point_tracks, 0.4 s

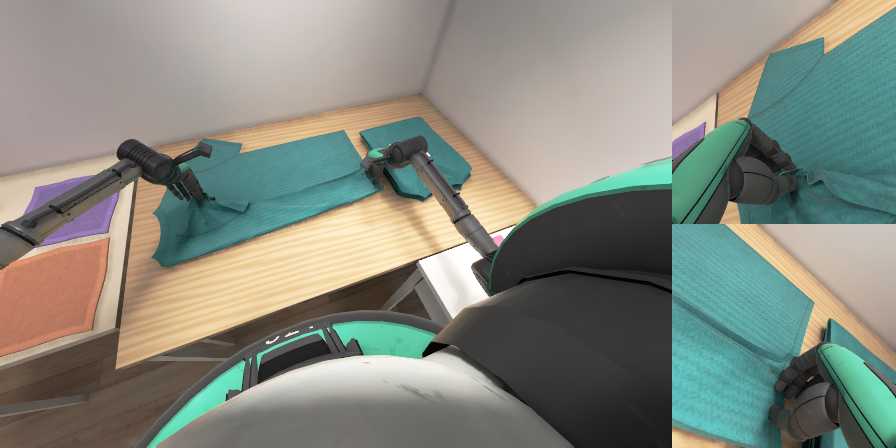R 121 -153 744, -2 52 85, -35 -80 48, 15, tips 15 32 124, 21 62 125, 4 62 125, -13 63 122, -26 64 109. L -394 -83 643, 4 60 80, 49 69 -54, 0, tips 16 -39 125, 21 -54 126, 3 -48 126, -13 -47 122, -28 -49 109. Base. Head -20 56. Camera 573, 2 -52 -85
0: (377.8, 147.6, 0.642)
1: (373.6, 180.6, 0.736)
2: (369.1, 173.2, 0.753)
3: (0.015, 0.032, 0.124)
4: (0.021, 0.062, 0.125)
5: (0.004, 0.062, 0.125)
6: (-0.013, 0.063, 0.122)
7: (-0.026, 0.064, 0.109)
10: (172.0, 159.7, 0.547)
11: (198.4, 196.3, 0.638)
12: (197.3, 192.0, 0.648)
13: (0.016, -0.039, 0.125)
14: (0.021, -0.054, 0.126)
15: (0.003, -0.048, 0.126)
16: (-0.013, -0.047, 0.122)
17: (-0.028, -0.049, 0.109)
base: (0.000, 0.000, 0.000)
head: (-0.349, 0.978)

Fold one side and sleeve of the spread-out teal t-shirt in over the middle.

0: (377.8, 148.3, 0.644)
1: (373.6, 181.1, 0.738)
2: (369.1, 173.8, 0.755)
7: (-0.029, 0.064, 0.109)
10: (172.4, 159.8, 0.553)
11: (198.7, 196.7, 0.642)
12: (197.6, 192.5, 0.653)
13: (0.017, -0.061, 0.117)
14: (0.020, -0.041, 0.121)
15: (0.004, -0.042, 0.123)
16: (-0.013, -0.048, 0.122)
17: (-0.027, -0.049, 0.109)
